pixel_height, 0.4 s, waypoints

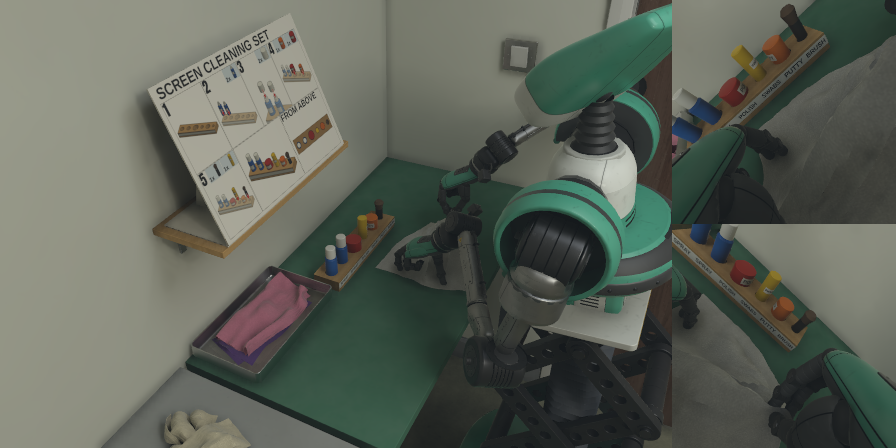R 252 940 1372, 1 100 -1, -93 1 38, 0, tips 18 43 122, 25 55 125, 6 53 124, -10 43 56, -22 42 51. L 158 1015 1223, 0 100 1, 81 1 -59, 96, tips 16 9 124, 24 -98 125, 5 -105 125, -10 -40 66, -21 -39 60. Base. Camera 1029, -3 57 82, 100 5 0

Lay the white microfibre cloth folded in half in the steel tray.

R452211089500500500501t500514494i497490496m500494497r500500500l500500500 L422273010500501500461t500474503i499512501m501513501r500500495l501499496 B500500500
